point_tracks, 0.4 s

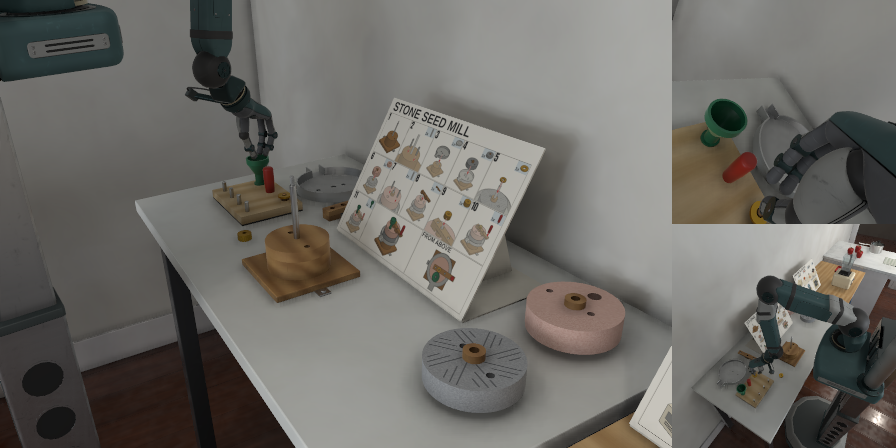R -176 -163 1419, 5 91 42, 62 -36 70, 11, tips 16 35 123, 24 60 124, 6 61 124. Base. Camera 579, -5 -91 -42
0: (251.3, 97.8, 1.368)
1: (252.0, 152.5, 1.408)
2: (261.8, 148.6, 1.429)
3: (0.016, 0.035, 0.123)
4: (0.024, 0.060, 0.124)
5: (0.006, 0.061, 0.124)
base: (0.000, 0.000, 0.000)

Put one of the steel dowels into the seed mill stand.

0: (251.2, 97.8, 1.368)
1: (250.4, 153.0, 1.404)
2: (263.3, 148.0, 1.433)
3: (0.015, 0.028, 0.124)
4: (0.024, 0.064, 0.125)
5: (0.006, 0.065, 0.125)
base: (-0.020, 0.000, -0.026)
